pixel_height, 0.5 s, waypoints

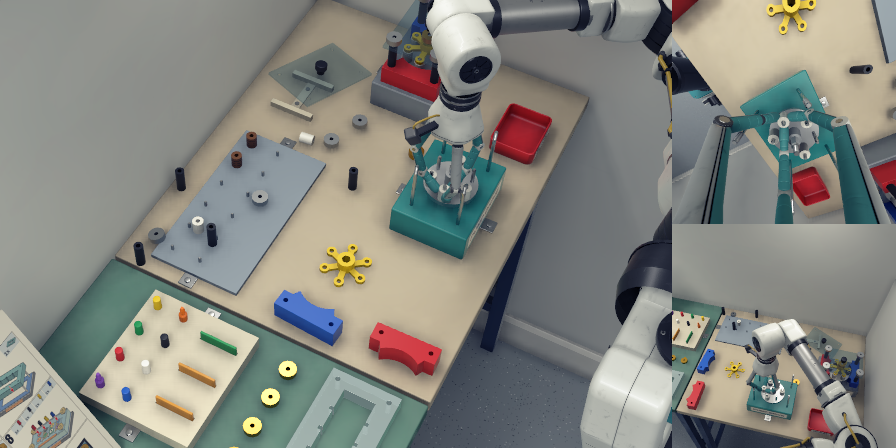R 221 1360 1106, 1 100 -2, -7 2 100, 13, tips 0 -14 199, 11 6 199, -11 6 199. Base. Camera 1439, 3 80 60, 100 -4 0

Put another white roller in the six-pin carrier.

R444189079500500500511t500495500i504502500m495503500 B500500500
